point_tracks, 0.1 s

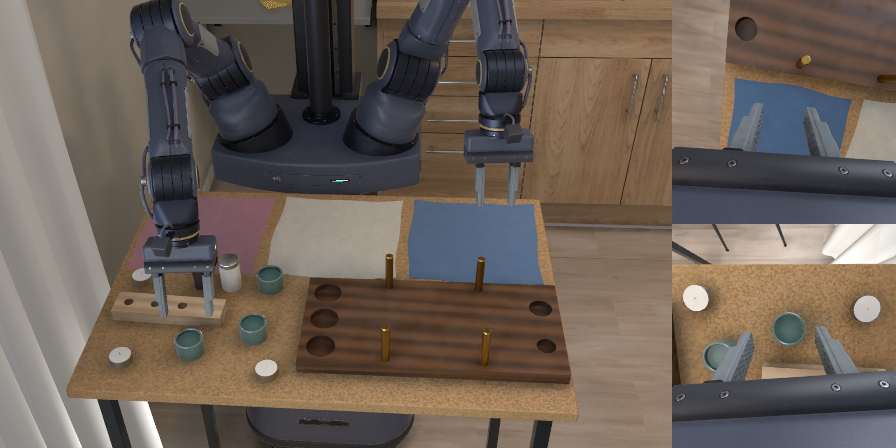R -247 139 1352, 3 94 34, -100 3 2, 64. L 279 -44 1432, 3 92 39, -100 2 3, 43. Base. Camera 1026, -3 -79 -61
0: (178.4, 239.5, 1.311)
1: (210.9, 306.7, 1.351)
2: (160.0, 308.0, 1.353)
10: (497.8, 131.5, 1.386)
11: (476.6, 198.1, 1.433)
12: (512.7, 197.3, 1.432)
base: (0.000, 0.000, 0.000)

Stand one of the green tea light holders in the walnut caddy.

0: (176.0, 249.5, 1.321)
1: (208.2, 316.1, 1.361)
2: (157.7, 317.1, 1.363)
10: (497.9, 131.6, 1.386)
11: (476.7, 198.2, 1.433)
12: (512.8, 197.4, 1.432)
